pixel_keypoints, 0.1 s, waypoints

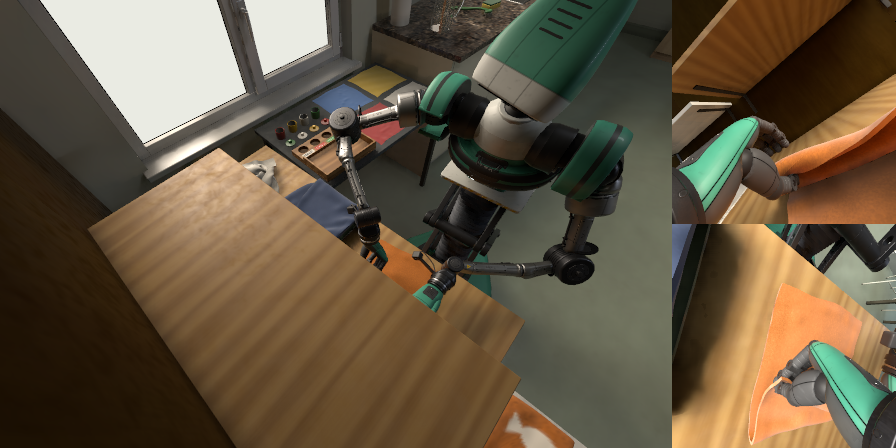R 89 153 1005, -41 85 35, 81 15 57, 0, tips 15 41 125, 22 49 125, 5 51 125, -12 47 122, -28 49 110. L 193 285 875, -48 84 25, 49 2 87, 42, tips 15 -18 124, 21 -75 125, 4 -76 125, -12 -76 121, -27 -78 109. Base. Camera 949, -6 -58 -81

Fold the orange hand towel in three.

R542523500523567500528568500t507545471i496474486m500487493r500500500l500500500 L590593502571637506564647498t500501500i500499500m500499499r500500500l500501500 B500500500
